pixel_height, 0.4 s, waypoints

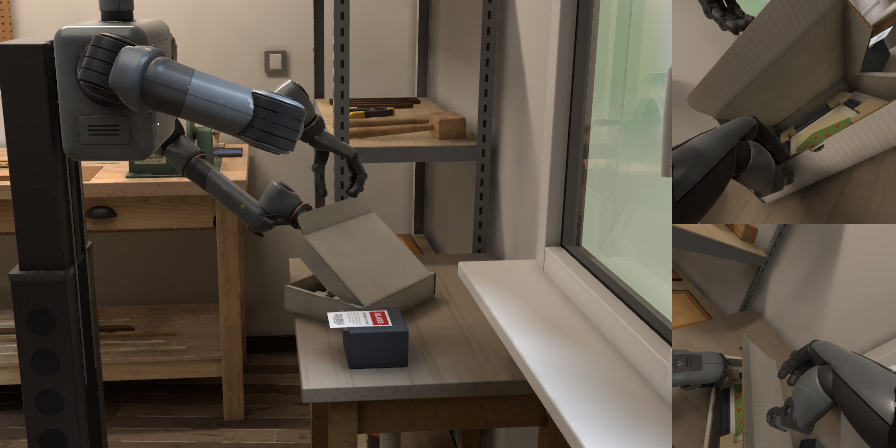R 1 443 1835, 0 100 -1, 97 0 26, 42, tips 17 17 124, 26 76 125, 6 76 125, -15 76 121. L 10 649 1938, 35 92 -18, -82 39 42, 0, tips 16 -38 123, 24 -52 123, 6 -56 125, -14 -60 122. Base. Camera 699, 0 27 96, 100 0 0

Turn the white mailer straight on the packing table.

R336189256500500500499t500500500i500500500r500500500 L325267051500469500501t503485494i499504498m500506497r501507497 B500500500
